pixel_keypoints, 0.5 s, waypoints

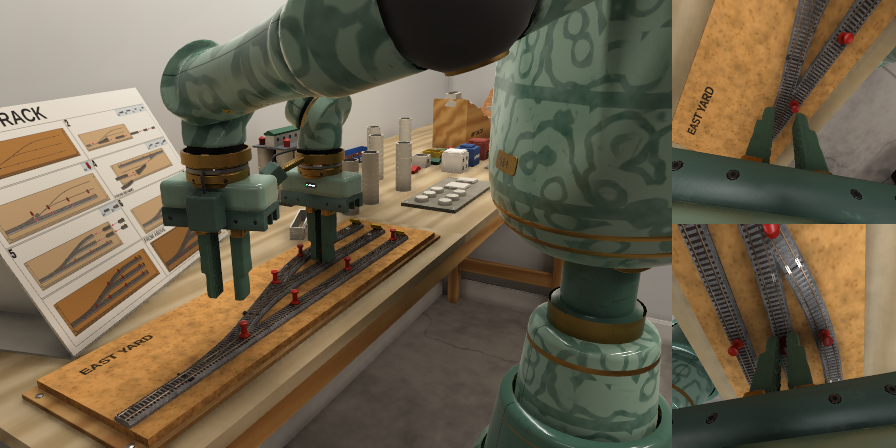R -19 41 818, 2 95 31, -84 -15 52, 9. L -117 67 602, 2 95 32, 97 5 -22, 21. Base. Camera 318, -3 -95 -31

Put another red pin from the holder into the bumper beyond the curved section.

R484421500497543496475535503 L382431500 B500500500
